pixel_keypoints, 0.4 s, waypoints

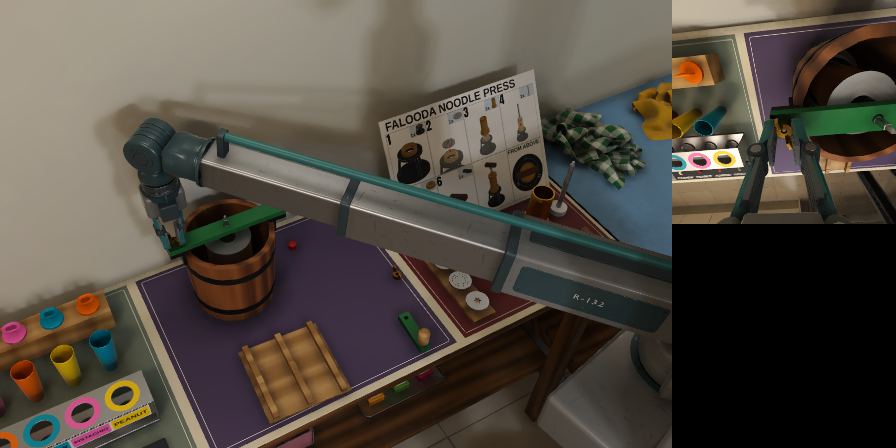R -309 25 1354, -1 68 73, 90 -31 30, 16. Base. Camera 1234, 1 -68 -73

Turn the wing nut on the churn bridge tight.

R326450499332519502342517497 B500499500
